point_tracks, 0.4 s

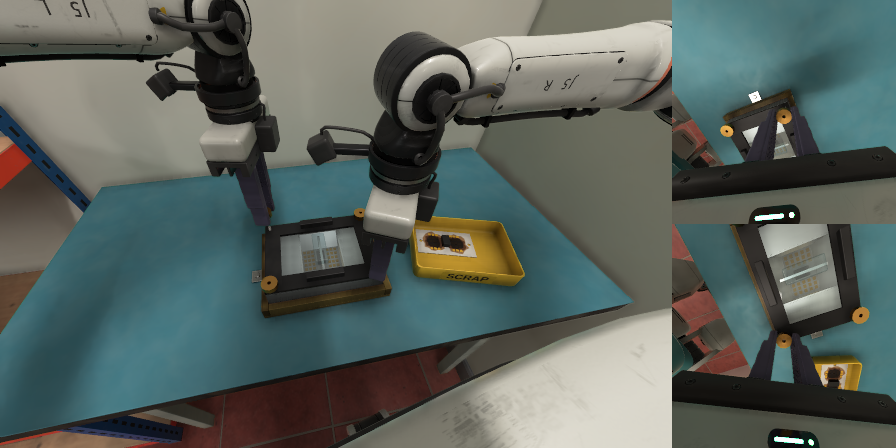R 68 62 397, 0 68 73, 29 -70 65, 23. L -122 -21 433, 0 69 73, 4 -73 68, 24. Base. Camera 406, 0 -68 -73
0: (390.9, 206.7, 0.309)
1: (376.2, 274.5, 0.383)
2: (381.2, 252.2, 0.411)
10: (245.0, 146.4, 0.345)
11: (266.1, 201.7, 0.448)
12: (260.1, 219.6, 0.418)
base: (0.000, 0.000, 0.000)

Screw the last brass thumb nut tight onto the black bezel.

0: (390.7, 208.1, 0.310)
1: (376.8, 272.8, 0.387)
2: (380.7, 255.5, 0.409)
10: (253.3, 144.7, 0.348)
11: (267.9, 202.1, 0.447)
12: (271.5, 215.2, 0.425)
